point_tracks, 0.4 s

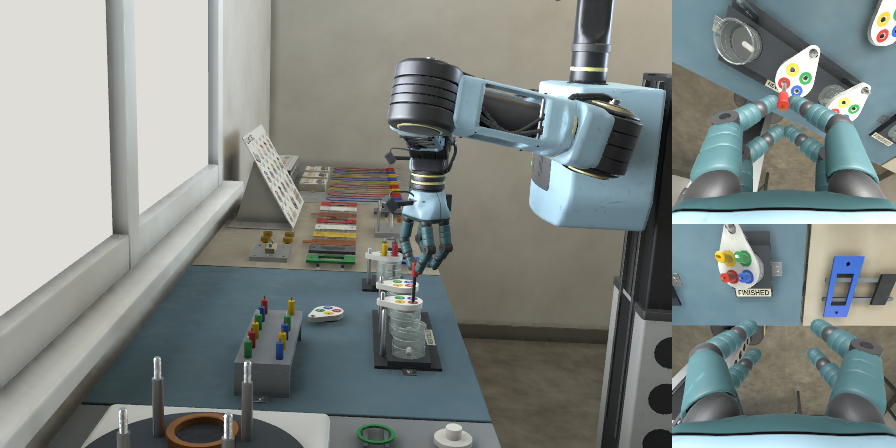R 196 -37 1753, -3 98 22, 2 -22 98, 55, tips 18 -35 131, 19 35 131, -19 36 131, -19 -35 131. L 158 70 1377, -2 98 21, -47 -19 86, 7, tips 19 11 131, 19 -13 131, -19 -6 129, -19 7 129. Base. Camera 1313, 3 -98 -22
0: (424.0, 154.4, 1.727)
1: (422.3, 210.0, 1.716)
2: (419.5, 203.6, 1.789)
3: (0.018, -0.035, 0.131)
4: (0.019, 0.035, 0.131)
5: (-0.019, 0.036, 0.131)
6: (-0.019, -0.035, 0.131)
10: (426.4, 196.1, 1.352)
11: (418.8, 260.2, 1.389)
12: (427.4, 263.8, 1.365)
13: (0.019, 0.011, 0.131)
14: (0.019, -0.013, 0.131)
15: (-0.019, -0.006, 0.129)
16: (-0.019, 0.007, 0.129)
base: (0.000, 0.000, 0.000)

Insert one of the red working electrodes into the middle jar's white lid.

0: (424.1, 154.4, 1.727)
1: (422.4, 210.0, 1.716)
2: (419.6, 203.5, 1.789)
4: (0.019, 0.036, 0.131)
6: (-0.019, -0.036, 0.131)
10: (425.1, 217.1, 1.361)
11: (418.7, 280.8, 1.395)
12: (425.0, 283.7, 1.378)
13: (0.019, 0.006, 0.129)
14: (0.019, -0.003, 0.128)
15: (-0.019, -0.004, 0.128)
16: (-0.019, 0.005, 0.128)
